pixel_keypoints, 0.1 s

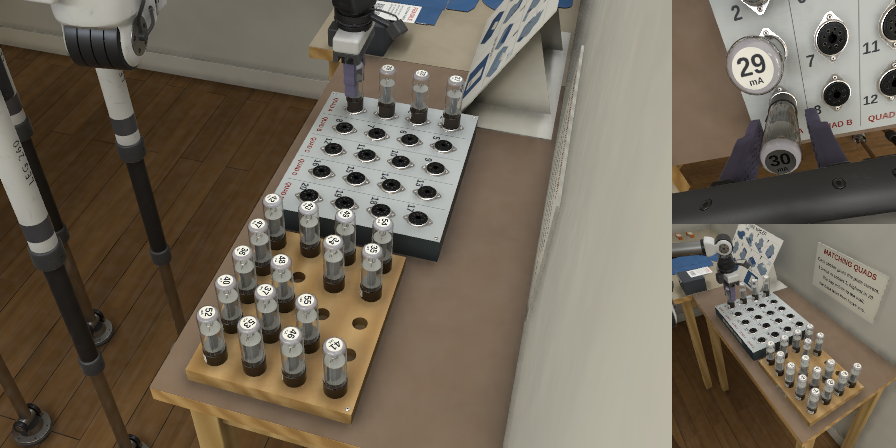R 35 -262 1371, 2 72 70, -29 67 -68, 42. Base. Camera 861, -1 -72 -69

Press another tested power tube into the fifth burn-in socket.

R517174481522251483513278482 B500500500
